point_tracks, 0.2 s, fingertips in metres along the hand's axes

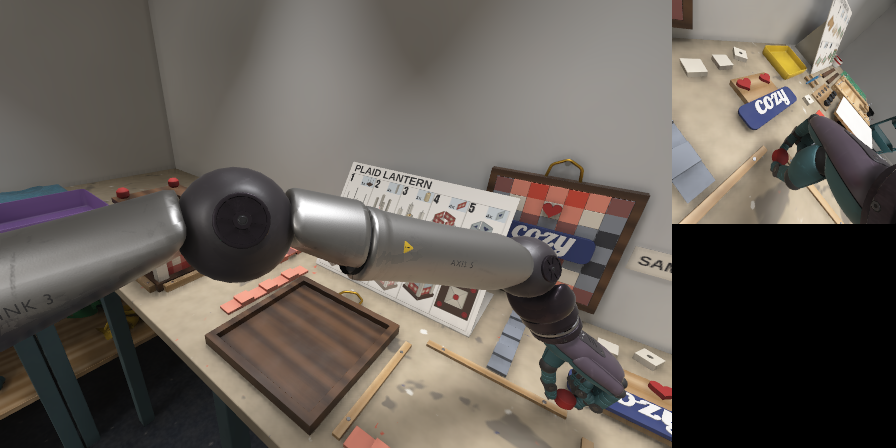R 339 256 467, -5 91 41, 95 17 -27, 8, tips 18 31 124, 15 65 125, 7 45 63, -10 43 56, -22 42 51. Base. Camera 466, 4 -91 -41
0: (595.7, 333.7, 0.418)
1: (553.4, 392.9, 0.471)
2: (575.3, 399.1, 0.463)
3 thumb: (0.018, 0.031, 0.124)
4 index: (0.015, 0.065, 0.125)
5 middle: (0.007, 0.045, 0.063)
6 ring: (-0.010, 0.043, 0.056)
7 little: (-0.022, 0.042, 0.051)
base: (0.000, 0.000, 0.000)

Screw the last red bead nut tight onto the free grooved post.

0: (595.7, 333.7, 0.418)
1: (556.5, 393.8, 0.470)
2: (572.0, 398.1, 0.464)
3 thumb: (0.018, 0.046, 0.119)
4 index: (0.018, 0.049, 0.120)
6 ring: (-0.011, 0.043, 0.056)
7 little: (-0.021, 0.041, 0.051)
